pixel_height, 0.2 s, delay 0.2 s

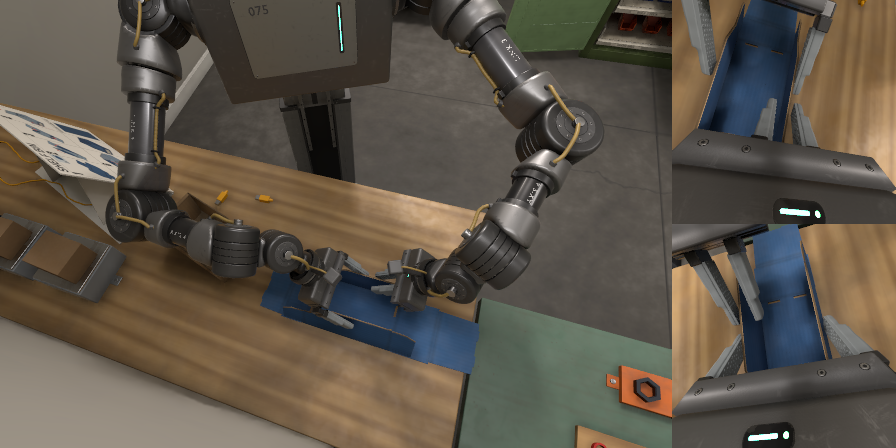R -23 769 239, 64 74 -21, -31 0 -95, 104. L 32 766 270, -63 74 21, 31 -1 95, 22. Base. Camera 843, -7 88 48, 100 8 0

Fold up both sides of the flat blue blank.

R353300074505500498484 L392287110495501487530 B500500500
